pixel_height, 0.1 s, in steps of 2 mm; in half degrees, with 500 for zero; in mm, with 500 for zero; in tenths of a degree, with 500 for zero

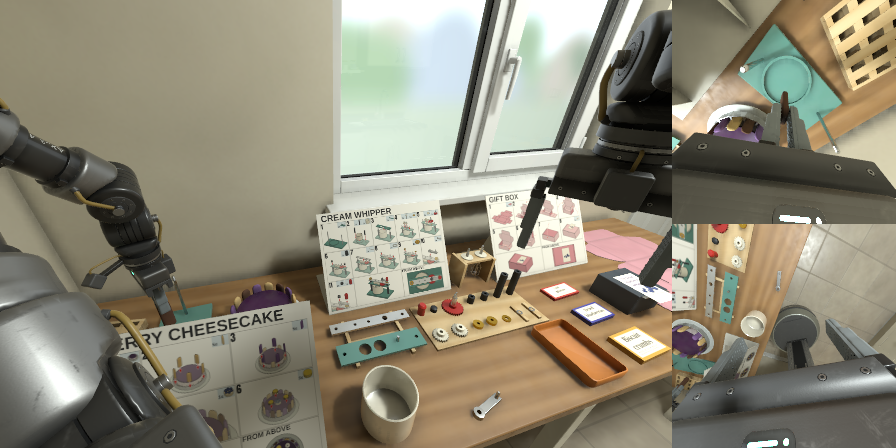R 306 191 275, 0 100 0, 77 0 -64, 110. L -392 447 442, 0 100 0, -76 0 65, 11. Base. Camera 1358, 0 47 88, 100 0 0

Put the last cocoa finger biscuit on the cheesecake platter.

R580253584 L191299456500482500499 B500500500
